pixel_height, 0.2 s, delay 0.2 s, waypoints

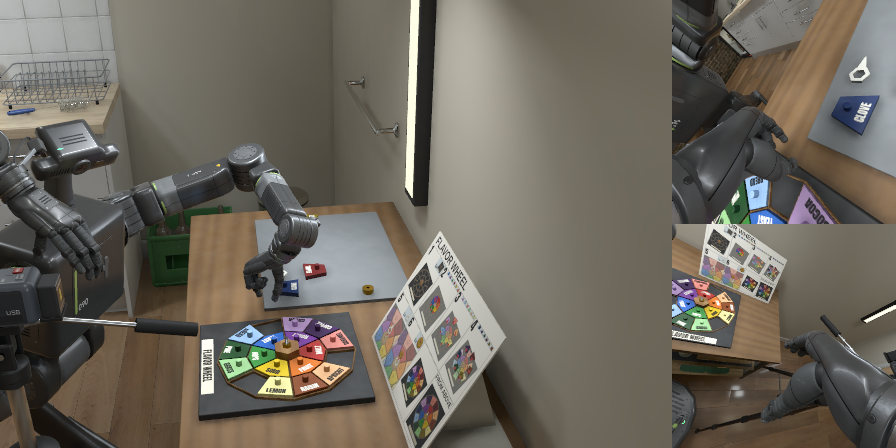R -460 604 1130, -1 100 1, 96 1 -27, 96, tips 15 -12 123, 21 106 124, 4 106 125, -13 107 122, -28 104 102. L -177 926 1564, 0 100 -1, 88 -1 -47, 16, tips 15 -25 125, 15 -68 126, 6 -44 74, -10 -41 66, -22 -40 59. Base. Camera 997, -1 43 90, 100 1 0

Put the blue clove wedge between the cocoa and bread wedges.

R067261394499500500500t500500500 L281272069500487500500t500499500i500500500m500499499r500500499l500500500 B500500500
